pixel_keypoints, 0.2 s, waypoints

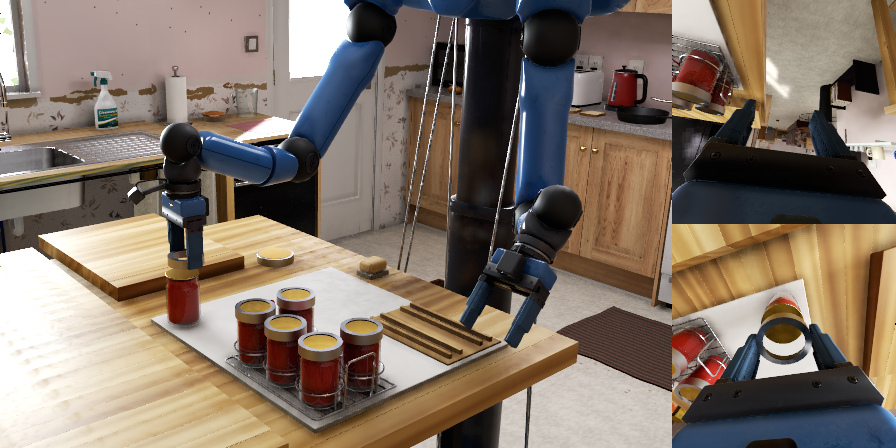R -290 63 1537, -1 95 30, -57 -25 78, 69. L 237 160 1224, -52 83 -21, 66 23 -71, 76. Base. Camera 669, 1 -95 -30

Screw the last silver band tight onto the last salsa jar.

R345460499358558500340540497 L689556500 B500500500
